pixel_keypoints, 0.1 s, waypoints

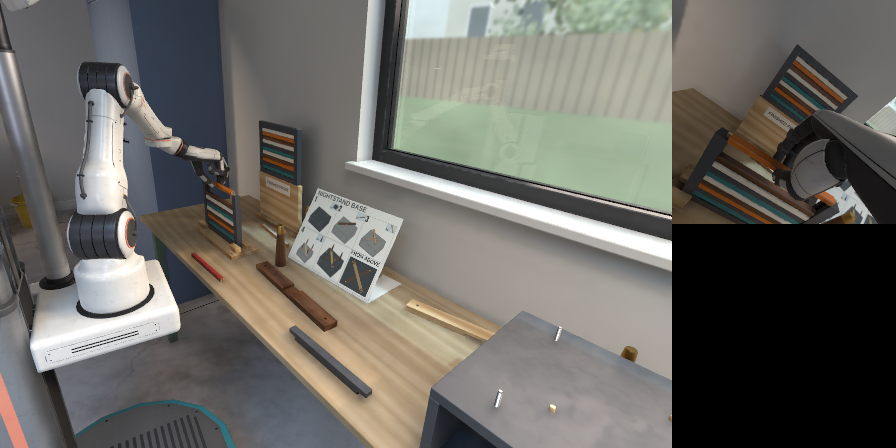R -490 -168 1518, 18 81 55, 74 -48 47, 8, tips 22 53 176, 34 82 177, 10 83 177, -14 61 79, -31 60 72. Base. Camera 1461, 5 -92 -38

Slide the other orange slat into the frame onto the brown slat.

R371397503378439502382437498t503525491i497486495m499487494r500500500l501500500 B500501500
